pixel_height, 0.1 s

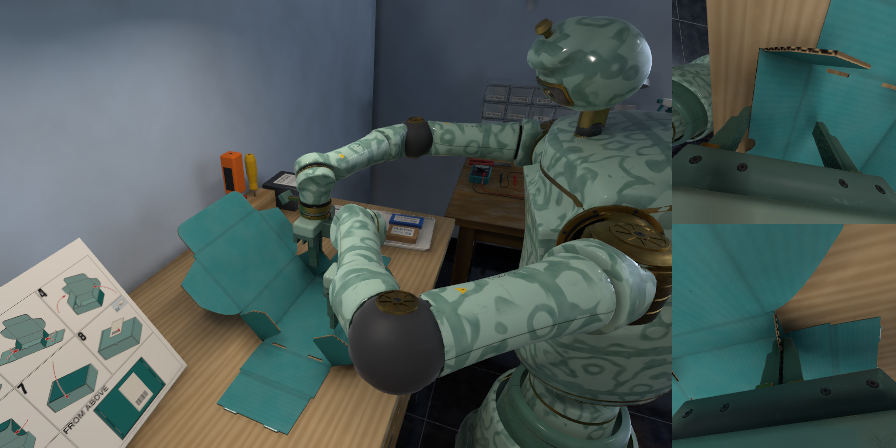R -52 525 762, -3 100 2, 42 0 91, 2. L 33 541 563, 0 100 -1, -91 1 41, 81. Base. Camera 576, -1 49 87, 100 1 0

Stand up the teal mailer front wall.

R315261046500500500498 L349318049500500500499 B500500500
